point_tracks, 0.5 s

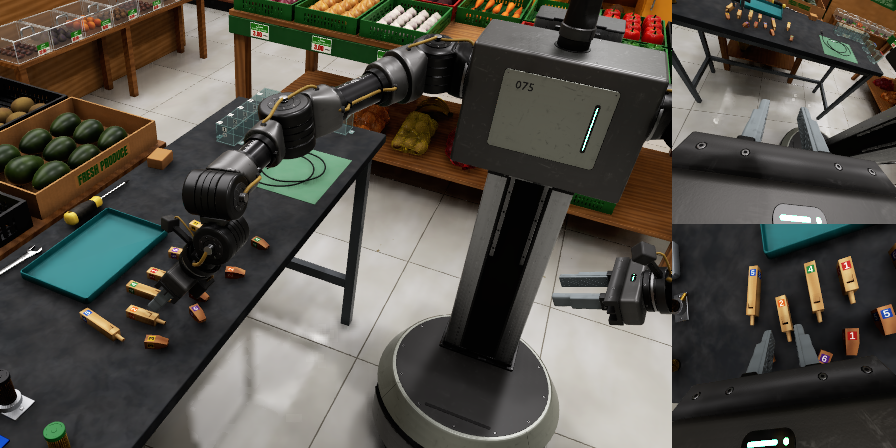R -319 138 1092, -63 56 54, 33 -43 84, 28. L 371 107 968, -78 6 62, 49 -55 68, 40. Camera 843, 7 -80 -59
0: (193.9, 263.9, 1.028)
1: (153.3, 305.4, 1.072)
2: (168.4, 291.3, 1.112)
10: (645.3, 289.4, 0.894)
11: (567.8, 277.8, 0.988)
12: (559.3, 300.6, 0.947)

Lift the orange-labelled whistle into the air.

0: (184.4, 280.8, 1.057)
1: (145.3, 320.6, 1.102)
2: (160.3, 306.3, 1.142)
10: (645.3, 289.3, 0.893)
11: (567.8, 277.7, 0.988)
12: (559.3, 300.5, 0.947)
